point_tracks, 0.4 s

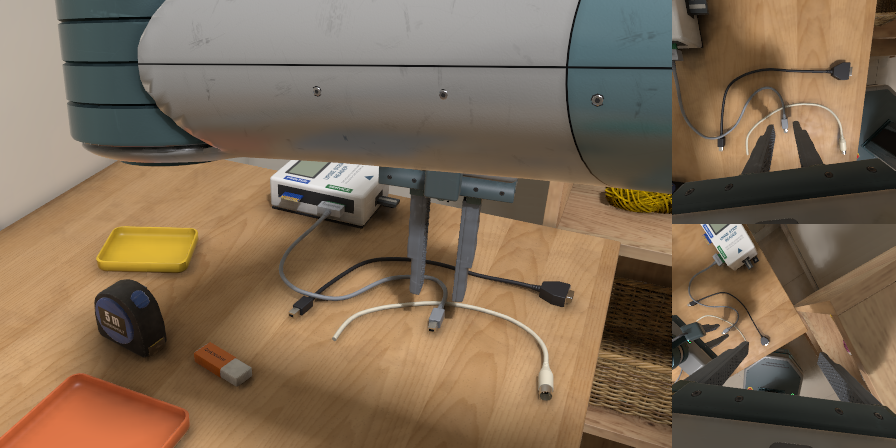R 292 -166 778, 0 87 50, 90 -21 38, 128. L 108 62 770, -1 86 50, 95 16 -25, 34. Camera 490, 1 -87 -50
0: (631.6, -50.5, 0.718)
1: (553.7, 77.4, 0.750)
2: (659.0, 59.0, 0.806)
10: (447.2, 180.6, 0.709)
11: (462.8, 286.6, 0.763)
12: (412.5, 277.6, 0.776)

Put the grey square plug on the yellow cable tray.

0: (631.6, -50.6, 0.718)
1: (553.7, 77.4, 0.750)
2: (659.1, 58.9, 0.806)
10: (446.4, 205.4, 0.720)
11: (461.9, 309.2, 0.772)
12: (412.9, 298.3, 0.788)
